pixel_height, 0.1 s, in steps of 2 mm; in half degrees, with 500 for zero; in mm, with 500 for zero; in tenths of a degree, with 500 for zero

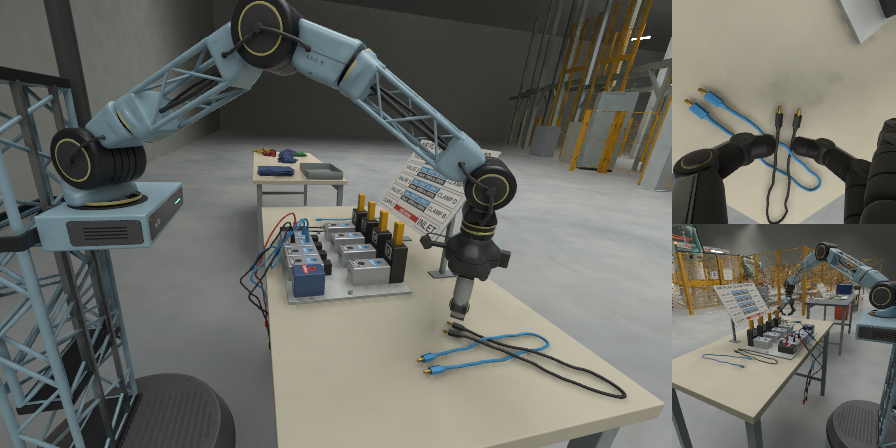R 290 369 574, 5 99 11, 48 -12 87, 18, tips 0 -21 158, 30 122 159, 0 19 160, -30 125 157. Base. Camera 1309, 2 32 95, 100 -5 0

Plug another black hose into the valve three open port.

R457317455504502498499t500500500i500503497m500500500r500500500 B500500500
